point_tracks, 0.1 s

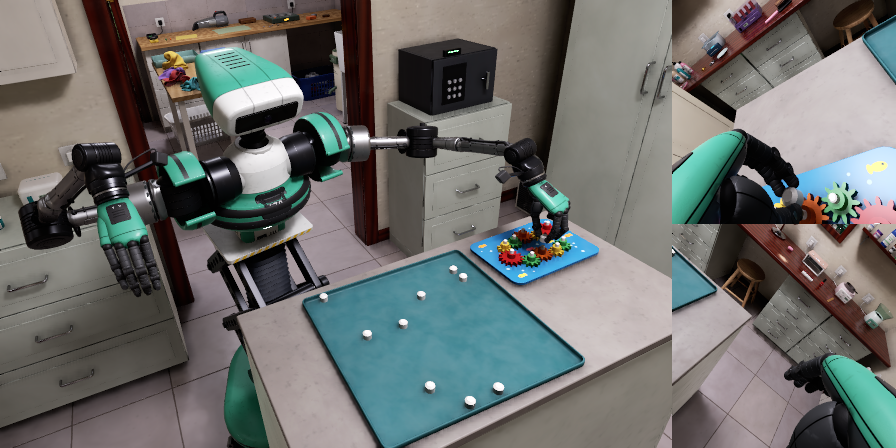R -354 84 901, 7 85 52, 50 43 -76, 96, tips 15 -12 123, 21 106 124, 4 106 125, -13 107 122, -28 104 102. L 531 27 1227, 8 85 52, -65 -35 67, 13, tips 15 -32 125, 24 -59 126, 6 -60 125, -10 -42 58, -21 -41 52. Base. Camera 1665, -7 -85 -52
0: (126.5, 212.5, 0.838)
1: (139.5, 253.1, 0.945)
2: (151.9, 284.1, 0.857)
3: (0.015, -0.012, 0.123)
4: (0.021, 0.106, 0.124)
5: (0.004, 0.106, 0.125)
6: (-0.013, 0.107, 0.122)
7: (-0.028, 0.104, 0.102)
10: (551.3, 192.0, 1.165)
11: (538.0, 231.4, 1.238)
12: (550.2, 236.1, 1.216)
13: (0.015, -0.032, 0.125)
14: (0.024, -0.059, 0.126)
15: (0.006, -0.060, 0.125)
16: (-0.010, -0.042, 0.058)
17: (-0.021, -0.041, 0.052)
base: (0.000, 0.000, 0.000)

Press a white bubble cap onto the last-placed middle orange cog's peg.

0: (126.6, 212.6, 0.838)
1: (139.5, 253.2, 0.945)
2: (151.9, 284.2, 0.857)
10: (550.8, 193.3, 1.180)
11: (539.9, 233.1, 1.249)
12: (547.4, 235.8, 1.236)
13: (0.016, -0.041, 0.122)
14: (0.023, -0.054, 0.124)
15: (0.007, -0.056, 0.124)
16: (-0.011, -0.041, 0.059)
